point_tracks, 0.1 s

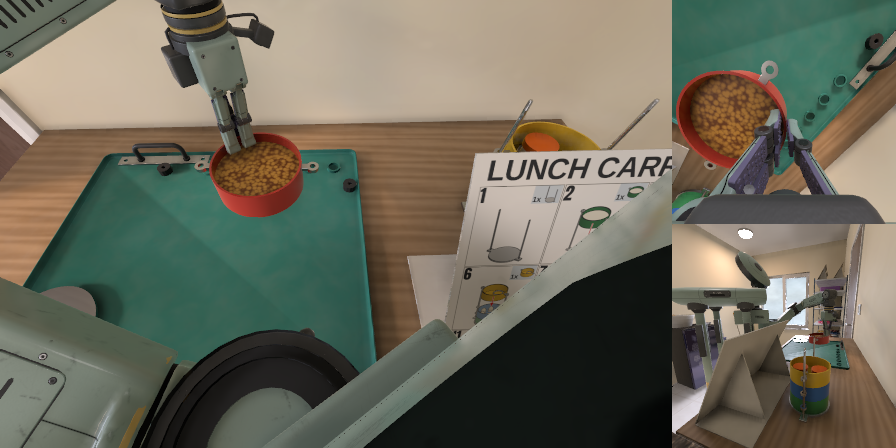R -153 -135 446, -1 57 82, -59 -66 46, 7. Base. Head -33 55. Camera 437, 0 -57 -82
0: (208.1, 53.6, 0.348)
1: (239.5, 140.0, 0.440)
2: (231.9, 131.0, 0.452)
base: (0.000, 0.000, 0.000)
head: (-0.576, 0.958)

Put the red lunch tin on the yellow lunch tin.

0: (249.9, 34.1, 0.349)
1: (271.8, 123.3, 0.443)
2: (265.5, 116.9, 0.452)
